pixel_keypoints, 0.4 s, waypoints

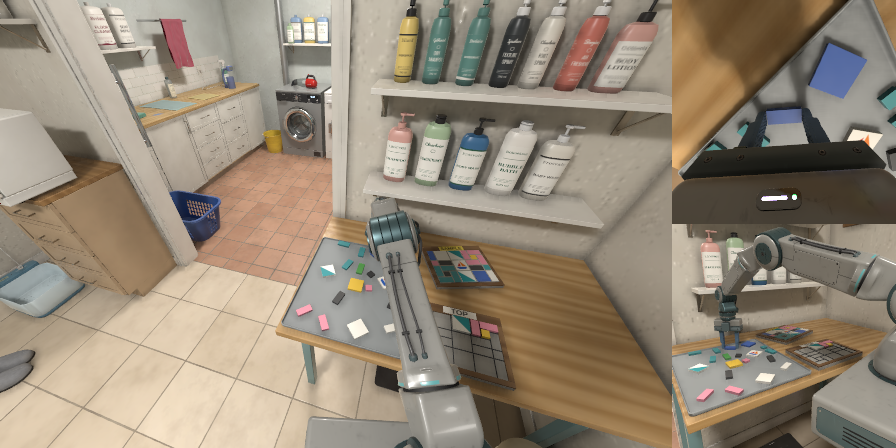R 163 120 1019, 0 78 63, 59 51 -63, 51. Base. Camera 750, 0 -78 -62

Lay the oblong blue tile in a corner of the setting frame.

R544505489535533486545546493 B500500500
